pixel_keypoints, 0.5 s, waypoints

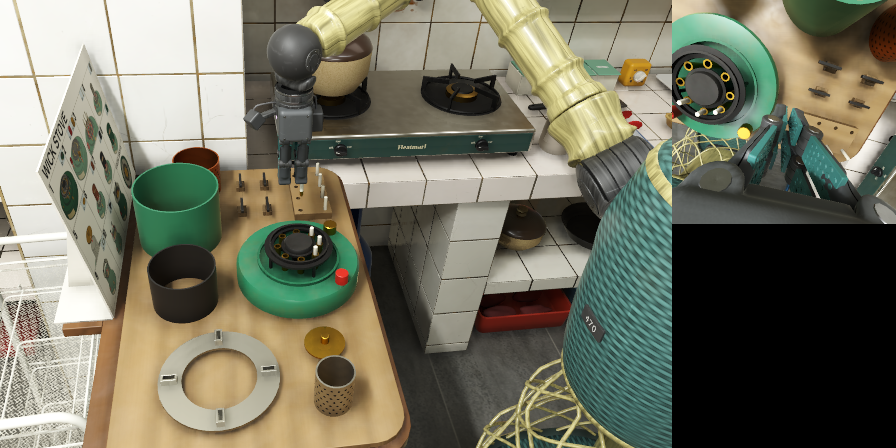R -79 -92 1132, -6 77 63, -16 -63 76, 5. Camera 800, 6 -77 -63

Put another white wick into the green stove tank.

R456385384456484393454473391
